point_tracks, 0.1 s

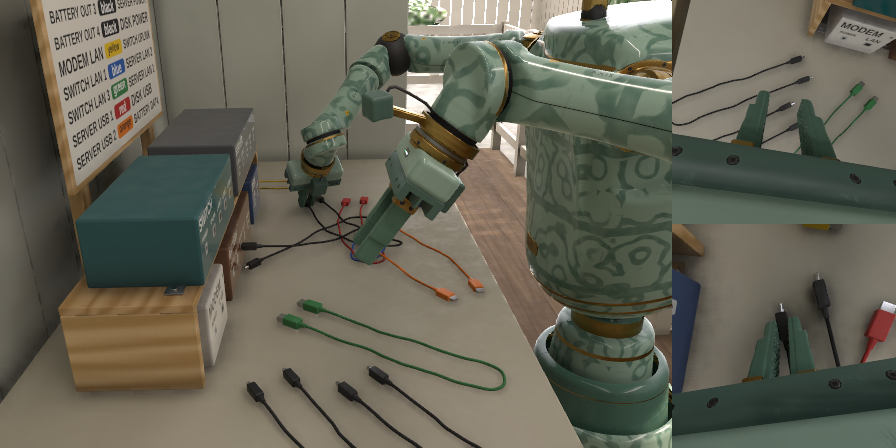R -65 -52 1382, -20 55 81, 93 -15 33, 11. L 34 21 680, -55 77 31, -1 -38 93, 30. Base. Camera 1324, -2 -92 -39
0: (314.8, 165.1, 1.285)
1: (298.9, 200.2, 1.377)
2: (312.1, 198.3, 1.387)
10: (432.6, 153.5, 0.643)
11: (364.7, 233.7, 0.703)
12: (367.5, 252.6, 0.656)
base: (0.000, 0.000, 0.000)

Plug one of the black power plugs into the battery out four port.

0: (315.0, 145.2, 1.263)
1: (300.2, 182.1, 1.356)
2: (308.8, 180.8, 1.363)
10: (432.5, 153.2, 0.642)
11: (364.6, 233.4, 0.703)
12: (367.3, 252.3, 0.656)
